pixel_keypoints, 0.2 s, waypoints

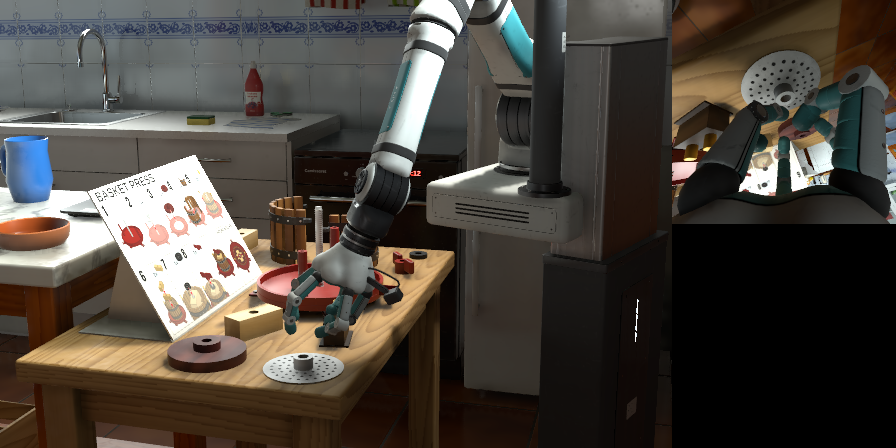R -29 170 1535, -40 89 22, -91 -40 -6, 54, tips 0 -4 143, 26 -8 108, 30 41 146, -30 41 146, -25 -9 108. Base. Camera 578, -2 -97 -23

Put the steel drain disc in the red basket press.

R511564501504676501459647501t500500500i500500500m500500500r500500500l500500500
